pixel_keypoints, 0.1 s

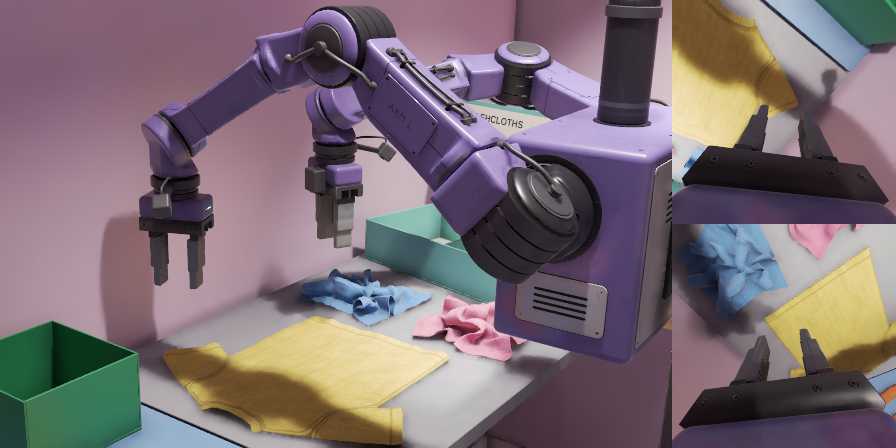R -3 18 1543, -1 96 29, 50 25 -83, 44. L -229 77 1396, -2 96 28, -97 -8 23, 43. Base. Camera 625, 2 -96 -29

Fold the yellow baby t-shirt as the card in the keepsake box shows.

R485449514473548511496561518 L340492522326602525359612519
